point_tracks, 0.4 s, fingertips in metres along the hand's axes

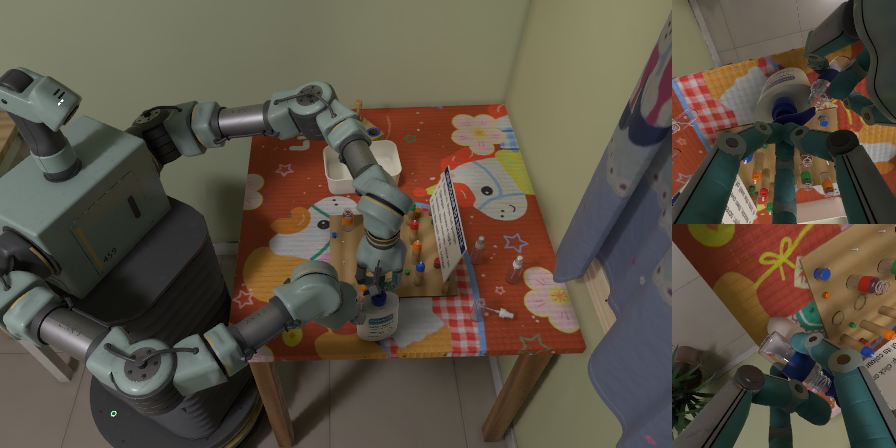R 19 181 1102, 23 31 92, 79 -61 1, 28, tips 0 28 102, 19 5 151, -18 4 150. L 88 119 1075, 3 63 77, -95 26 -18, 0, tips 0 5 145, 4 -4 146, -6 -3 145. Base. Camera 1102, -3 -64 -77
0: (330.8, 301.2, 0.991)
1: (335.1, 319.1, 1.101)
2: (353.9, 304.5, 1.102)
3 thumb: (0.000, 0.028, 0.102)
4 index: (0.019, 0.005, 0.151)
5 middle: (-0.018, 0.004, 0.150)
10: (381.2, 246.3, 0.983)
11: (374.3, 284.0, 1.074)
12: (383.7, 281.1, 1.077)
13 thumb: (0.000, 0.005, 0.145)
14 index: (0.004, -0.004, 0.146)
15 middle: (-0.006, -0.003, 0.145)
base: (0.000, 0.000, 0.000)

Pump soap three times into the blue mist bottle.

0: (330.4, 301.6, 0.993)
1: (337.6, 317.3, 1.104)
2: (350.7, 307.1, 1.104)
4 index: (0.000, 0.001, 0.143)
5 middle: (0.000, 0.001, 0.143)
10: (380.5, 250.9, 0.994)
11: (365.6, 290.2, 1.082)
12: (391.2, 282.4, 1.092)
13 thumb: (0.000, -0.017, 0.128)
14 index: (-0.027, 0.016, 0.117)
15 middle: (0.024, 0.014, 0.119)
